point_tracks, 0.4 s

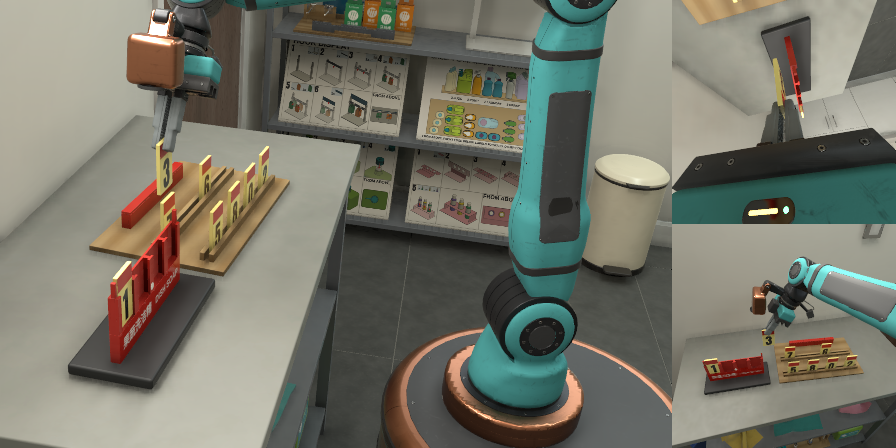R -237 -113 1168, -17 98 -7, 98 16 -15, 5. Camera 673, 8 -88 -46
0: (179.2, 56.5, 1.176)
1: (154.3, 139.7, 1.170)
2: (171.5, 142.3, 1.166)

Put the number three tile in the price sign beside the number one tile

0: (162.6, 73.4, 1.076)
1: (137.5, 164.8, 1.068)
2: (152.6, 167.2, 1.065)
